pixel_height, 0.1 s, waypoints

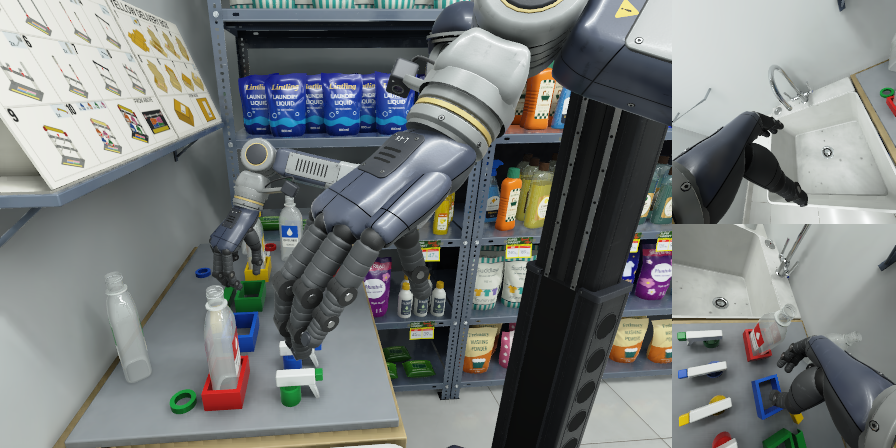R -185 356 641, 11 99 11, -63 15 -76, 36, tips 15 21 125, 24 72 126, 6 72 125, -10 40 66, -21 39 59. L 18 164 248, 0 100 0, 91 0 41, 96, tips 15 12 123, 21 -106 124, 4 -106 125, -13 -107 122, -28 -104 102. Base. Camera 563, 0 36 93, 100 1 0

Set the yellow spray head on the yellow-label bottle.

R257281189503482499501t500500500i500500500m500500500r500500499l501500500 L361302399500500500500 B500500500
